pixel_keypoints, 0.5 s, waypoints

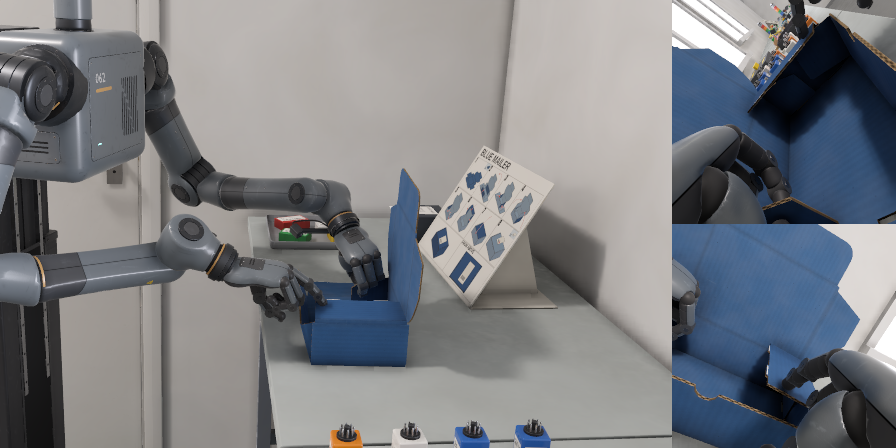R -81 153 1399, 36 84 40, 93 -29 -22, 29, tips 23 30 122, 29 107 122, 6 44 75, -13 40 66. L 59 141 1589, 28 95 14, -33 -5 94, 0, tips 14 -31 107, 24 -45 106, 6 -45 62, -14 -43 56. Base. Camera 600, 5 -96 -27

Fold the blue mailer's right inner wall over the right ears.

R422549513436640510456634512t500499500i499491503m500500499r500500500 L513531503527616503531619503t505487493i499514489m500501501r500500500 B500500500
